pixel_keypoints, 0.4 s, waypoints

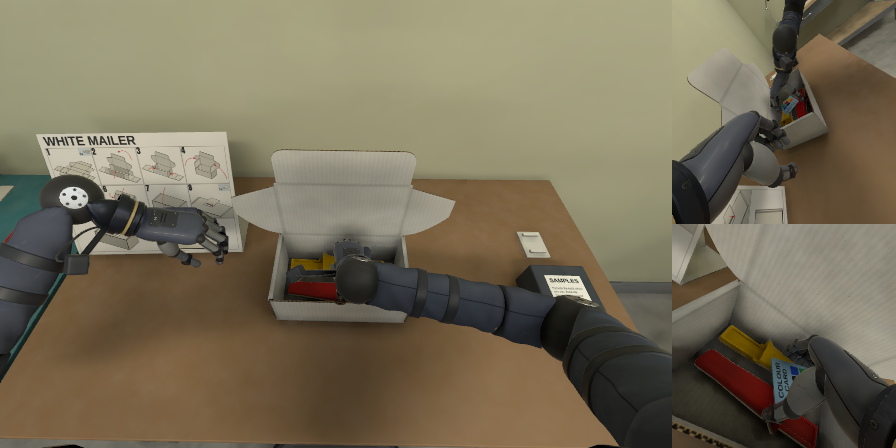R 11 114 705, -5 57 82, 2 -82 57, 87, tips 16 -5 124, 22 97 126, 4 97 125, -12 98 122, -27 97 106. L -249 68 593, 16 59 79, -97 22 3, 30, tips 15 -24 125, 21 -69 125, 4 -69 125, -13 -70 122, -28 -72 109. Base. Head 0 52. Camera 1482, 0 -62 -79

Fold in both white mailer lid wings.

R512500378507583394506519397t500501500i500500500m500500500r500500500l500501500 L340488486361550486387541491t500500499m500500500r500501500l500500500 B501500500 E501499
